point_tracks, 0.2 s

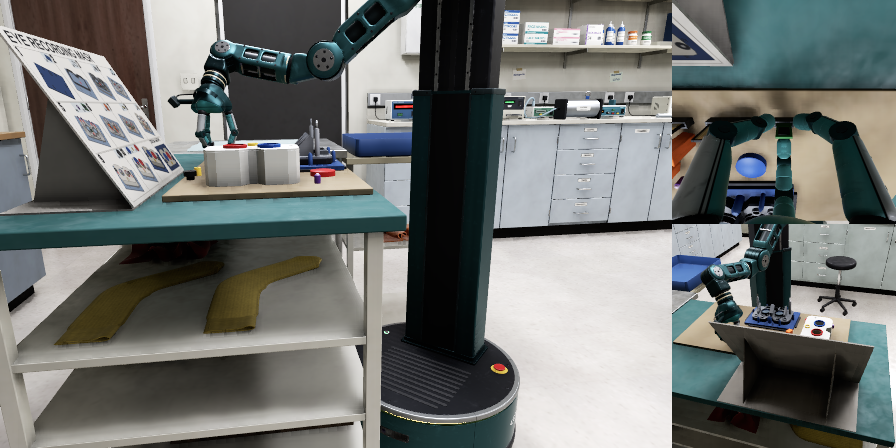R -310 -191 1150, 1 97 26, 37 -24 90, 26, tips 0 -21 153, 19 11 153, -18 11 153. Base. Camera 1014, -1 -97 -26
0: (210.5, 100.3, 1.120)
1: (208.6, 149.5, 1.130)
2: (219.7, 147.9, 1.171)
3: (0.000, -0.021, 0.153)
4: (0.019, 0.011, 0.153)
5: (-0.018, 0.011, 0.153)
base: (0.000, 0.000, 0.000)

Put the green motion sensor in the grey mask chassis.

0: (210.4, 100.0, 1.120)
1: (209.0, 149.2, 1.131)
2: (219.1, 147.7, 1.169)
3: (0.000, -0.018, 0.153)
4: (0.016, 0.010, 0.153)
5: (-0.015, 0.009, 0.153)
